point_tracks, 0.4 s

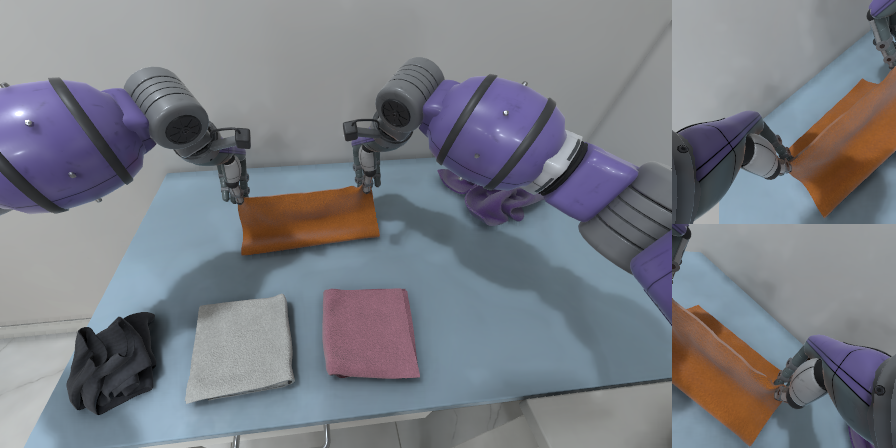R 58 -79 568, 3 76 64, -28 -61 74, 0, tips 15 39 124, 22 52 126, 4 50 125, -13 47 122. L -182 -52 538, 0 77 64, 0 64 -77, 0, tips 14 -44 124, 23 -52 126, 4 -43 123, -13 -47 122. Base. Head -6 46. Camera 1270, 0 -70 -72
0: (366.6, 124.6, 0.491)
1: (365.7, 186.4, 0.561)
2: (362.2, 181.3, 0.576)
3: (0.015, 0.039, 0.124)
4: (0.022, 0.052, 0.126)
5: (0.004, 0.050, 0.125)
6: (-0.013, 0.047, 0.122)
10: (223.3, 134.6, 0.462)
11: (237.9, 198.9, 0.531)
12: (240.6, 192.9, 0.546)
13: (0.014, -0.044, 0.124)
14: (0.023, -0.052, 0.126)
15: (0.004, -0.043, 0.123)
16: (-0.013, -0.047, 0.122)
base: (0.000, 0.000, 0.000)
head: (-0.098, 0.801)

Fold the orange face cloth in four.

0: (361.2, 129.4, 0.532)
1: (362.4, 187.7, 0.597)
2: (359.0, 183.3, 0.612)
3: (0.020, 0.071, 0.108)
4: (0.019, 0.031, 0.116)
5: (0.005, 0.042, 0.120)
6: (-0.013, 0.048, 0.122)
10: (230.0, 138.7, 0.503)
11: (242.0, 199.6, 0.566)
12: (244.5, 194.5, 0.582)
13: (0.020, -0.076, 0.107)
14: (0.018, -0.029, 0.115)
15: (0.005, -0.039, 0.120)
head: (-0.100, 0.801)
